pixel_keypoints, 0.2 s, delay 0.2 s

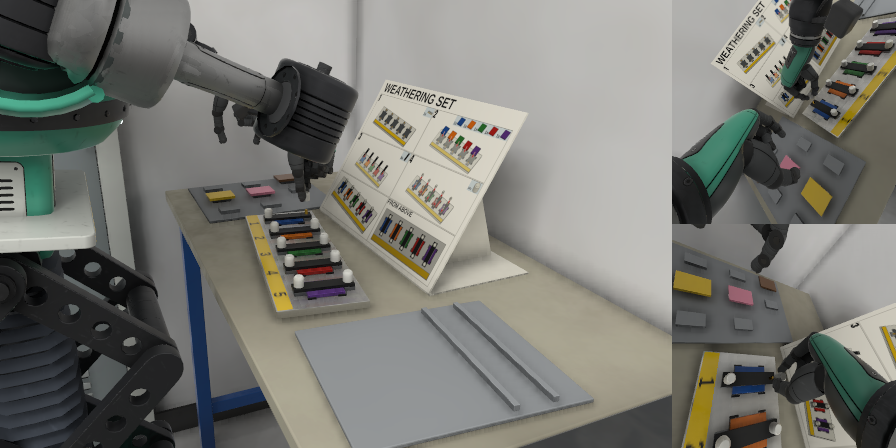R -60 -62 1132, 0 94 35, 25 -33 91, 3, tips 16 32 124, 16 56 125, 7 45 63, -10 43 55, -22 42 51. L -196 -176 1193, 0 94 35, -99 -4 10, 35, tips 15 -12 124, 15 -81 126, 7 -43 74, -10 -40 66, -21 -39 60. Base. Camera 413, 0 -94 -35

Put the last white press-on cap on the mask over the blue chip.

R467369508467461511470457506t501506499i501495499m500500500r500500501l500500500 L400280499390369500418370499t500500500m500500500r500500499l500500500 B500500500
